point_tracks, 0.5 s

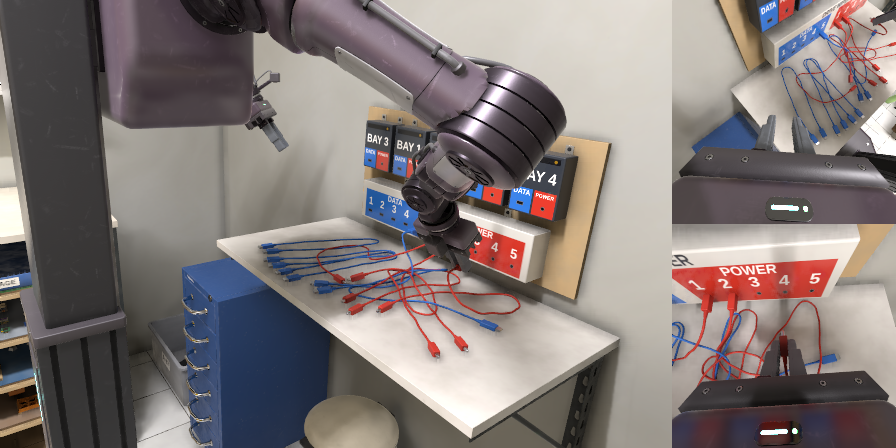R 241 75 949, 43 65 63, 64 27 -72, 11. L -140 -203 1267, 57 80 17, -15 31 -94, 23. Base. Camera 453, 5 -95 -31
0: (441.5, 221.7, 0.873)
1: (453.5, 259.6, 0.960)
2: (466.7, 264.8, 0.937)
10: (252.8, 104.7, 1.246)
11: (278.6, 145.4, 1.247)
12: (282.7, 142.8, 1.287)
base: (0.000, 0.000, 0.000)

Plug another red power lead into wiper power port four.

0: (441.8, 221.8, 0.880)
1: (458.1, 260.7, 0.960)
2: (466.3, 264.2, 0.945)
10: (252.8, 104.6, 1.246)
11: (278.6, 145.4, 1.247)
12: (282.7, 142.8, 1.287)
